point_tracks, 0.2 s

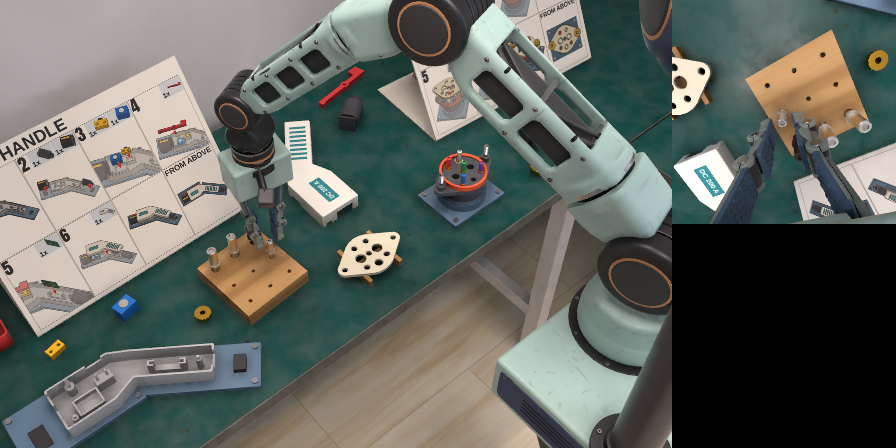R -114 12 1337, 4 65 76, -86 41 -30, 23. Base. Camera 1116, -4 -65 -76
0: (257.4, 180.3, 1.246)
1: (277.3, 225.2, 1.343)
2: (253.9, 236.0, 1.330)
base: (0.000, 0.000, 0.000)

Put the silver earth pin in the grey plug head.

0: (258.7, 186.9, 1.258)
1: (278.3, 231.0, 1.356)
2: (255.1, 241.7, 1.343)
